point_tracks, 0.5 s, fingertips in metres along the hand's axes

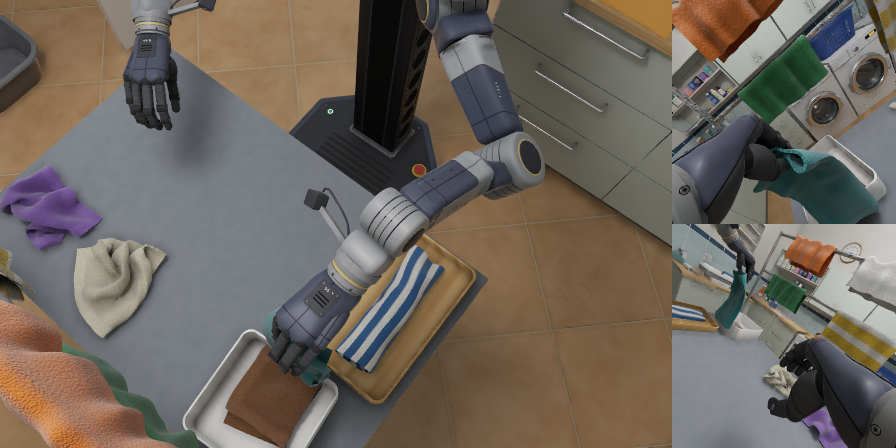R -304 -201 1058, 8 79 61, -9 61 -78, 50, tips 15 14 124, 21 79 126, 4 80 126, -12 80 121, -27 82 110. L -68 164 822, -27 60 75, 65 -46 60, 1, tips 13 -43 123, 22 -55 127, 4 -63 126, -12 -72 121, -27 -77 109. Base. Camera 1099, 0 -37 -93
0: (150.7, 49.3, 0.985)
1: (174.6, 104.3, 1.086)
2: (162.7, 122.2, 1.031)
3 thumb: (0.015, 0.014, 0.124)
4 index: (0.021, 0.079, 0.126)
5 middle: (0.004, 0.080, 0.126)
6 ring: (-0.012, 0.080, 0.121)
7 little: (-0.027, 0.082, 0.110)
10: (307.2, 296.0, 0.731)
11: (292.4, 334.5, 0.828)
12: (282.2, 342.9, 0.816)
13 thumb: (0.013, -0.043, 0.123)
14 index: (0.022, -0.055, 0.127)
15 middle: (0.004, -0.063, 0.126)
16 ring: (-0.012, -0.072, 0.121)
17 little: (-0.027, -0.077, 0.109)
base: (0.000, 0.000, 0.000)

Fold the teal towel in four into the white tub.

0: (150.8, 49.2, 0.985)
1: (174.7, 104.3, 1.086)
2: (162.7, 122.2, 1.031)
5 middle: (0.004, 0.079, 0.126)
10: (290.7, 322.6, 0.747)
11: (276.3, 360.2, 0.840)
12: (266.6, 368.6, 0.827)
13 thumb: (0.020, -0.073, 0.106)
14 index: (0.019, -0.031, 0.116)
15 middle: (0.004, -0.062, 0.125)
16 ring: (-0.012, -0.071, 0.122)
